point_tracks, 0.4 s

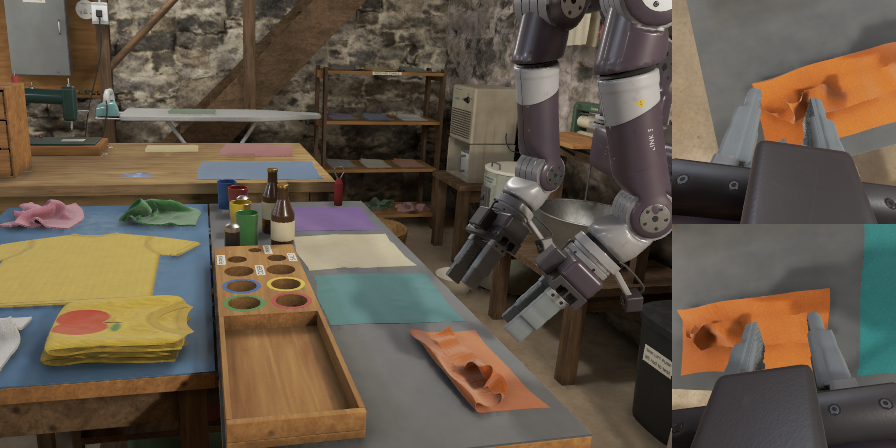R 213 88 1039, -60 80 -9, -33 -14 93, 40. L 251 138 869, -67 69 25, 18 -18 97, 40. Base. Camera 486, 3 -96 -28
0: (503.9, 218.7, 1.050)
1: (472.4, 280.1, 1.010)
2: (453.5, 272.1, 1.067)
10: (581.9, 264.1, 0.838)
11: (513.2, 315.5, 0.898)
12: (517.3, 329.6, 0.840)
base: (0.000, 0.000, 0.000)

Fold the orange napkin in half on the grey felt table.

0: (498.2, 216.4, 1.044)
1: (466.0, 278.6, 1.008)
2: (452.6, 273.7, 1.067)
10: (575.3, 261.5, 0.833)
11: (513.0, 319.4, 0.891)
12: (512.8, 329.8, 0.834)
